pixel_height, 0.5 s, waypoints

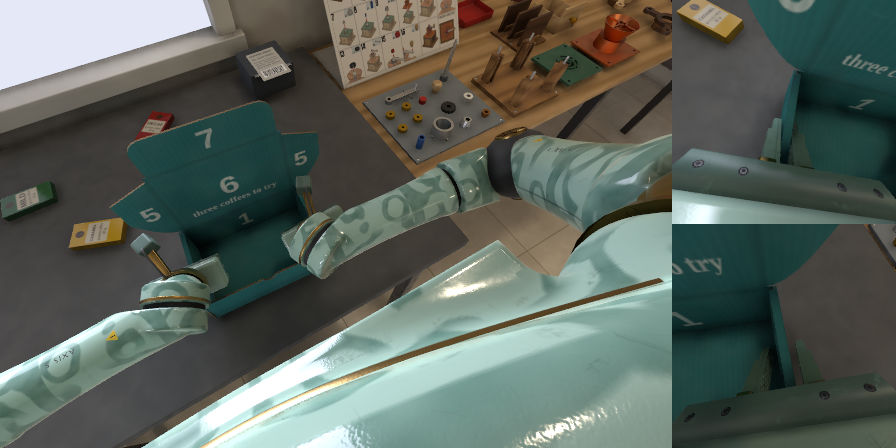R -49 578 323, -14 78 61, 88 -19 44, 32. L -257 566 219, -28 78 56, 89 0 45, 9. Base. Head -30 61. Camera 610, 0 88 48, 100 0 0

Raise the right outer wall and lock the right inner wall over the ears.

R311212095482501505512 L193267047499500500497 B500500500
